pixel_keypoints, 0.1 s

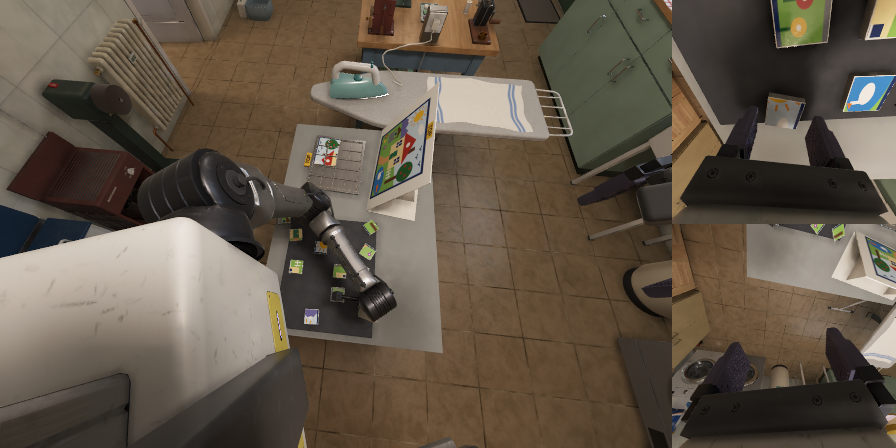R 317 14 236, 0 36 93, -26 -90 35, 94. L 102 256 718, 0 37 93, 35 -87 34, 60. Base. Head 75 69. Camera 813, 0 -36 -93

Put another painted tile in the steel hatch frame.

L535615518 E500500
